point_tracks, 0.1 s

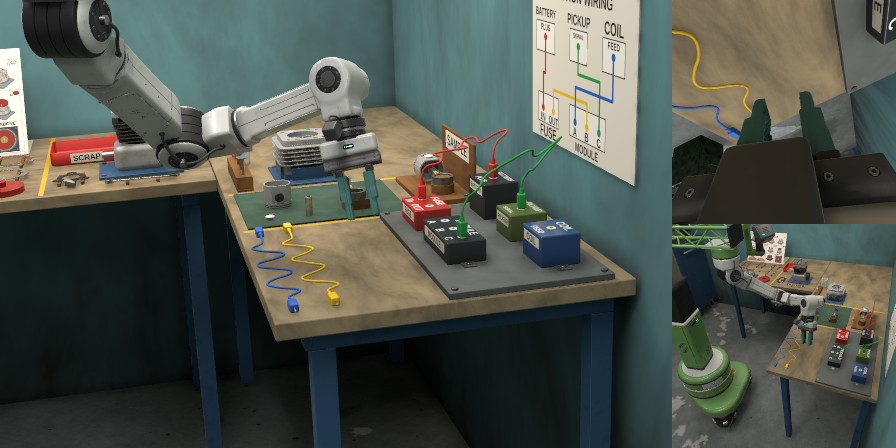R 45 -23 1818, 20 98 -5, 97 -21 -11, 32. Base. Camera 631, -5 -95 -30
0: (347.3, 139.7, 1.824)
1: (346.8, 212.7, 1.821)
2: (376.8, 206.3, 1.815)
base: (0.000, 0.000, 0.000)

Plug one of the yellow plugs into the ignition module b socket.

0: (335.6, 152.3, 1.813)
1: (333.9, 224.6, 1.793)
2: (364.5, 218.7, 1.793)
